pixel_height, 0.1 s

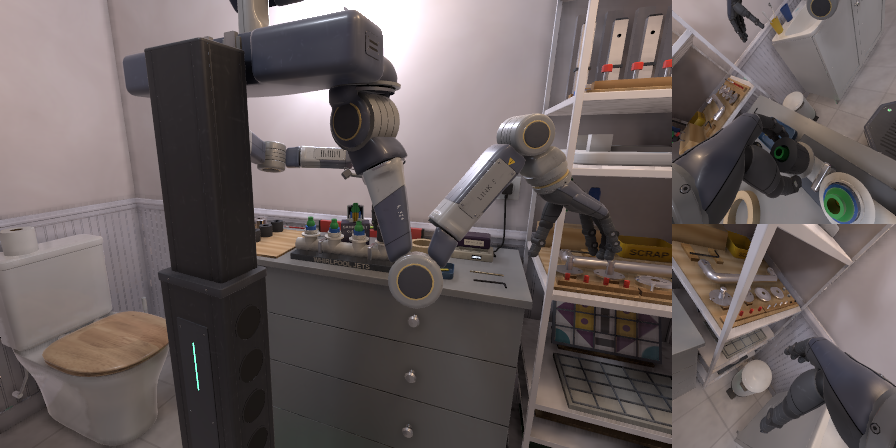R 424 200 604, -1 100 0, 100 1 2, 96, tips 15 -12 123, 21 106 124, 4 106 125, -13 107 122, -28 104 102. L 151 266 1024, 0 100 1, -65 -1 76, 58, tips 15 -10 124, 24 -83 125, 6 -83 125, -10 -40 63, -22 -40 56. Base. Camera 388, 0 24 97, 100 1 0

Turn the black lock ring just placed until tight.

R565250188 L385228123500460499500t500500500i500500500m500499500r500500502l500500501 B500500500
